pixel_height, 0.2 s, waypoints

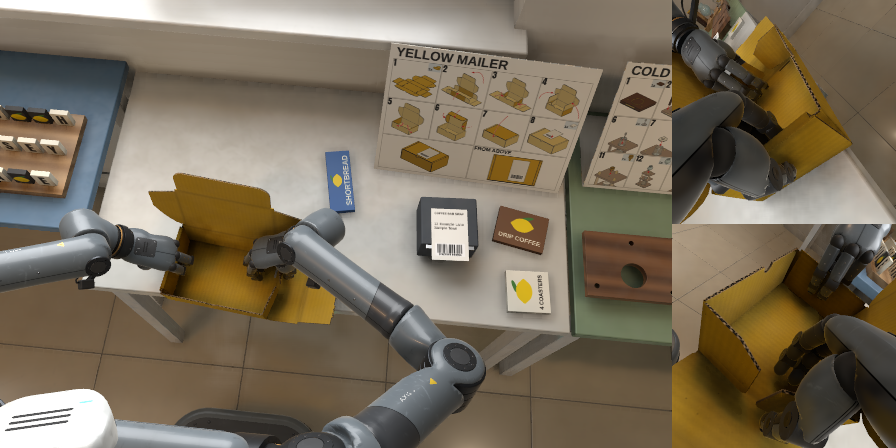R -123 1271 397, 0 100 -8, -100 1 9, 39, tips 17 16 123, 26 72 124, 6 72 124, -13 41 66. L -336 1255 408, 4 99 15, -99 3 11, 6, tips 16 -44 122, 25 -65 124, 6 -68 123, -14 -41 53. Base. Camera 1298, 1 93 37, 100 -1 0

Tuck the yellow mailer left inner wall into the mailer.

R271272025500500501505t499495499i500501500m500501500r500500502 L170268027495500503494t502488495i499507497m500502499r500498504 B500500499
